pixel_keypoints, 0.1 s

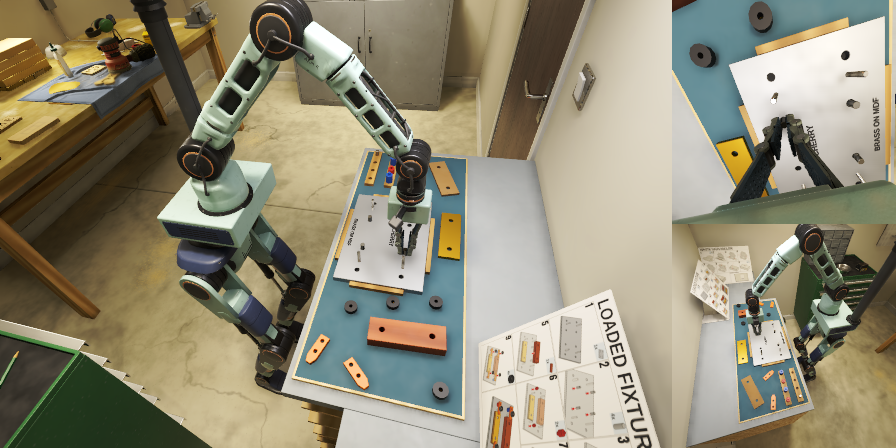R 183 61 940, 8 69 72, -96 -13 23, 10. Base. Camera 786, -8 -69 -72

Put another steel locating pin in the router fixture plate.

R571487504572535505564534503 B500500500
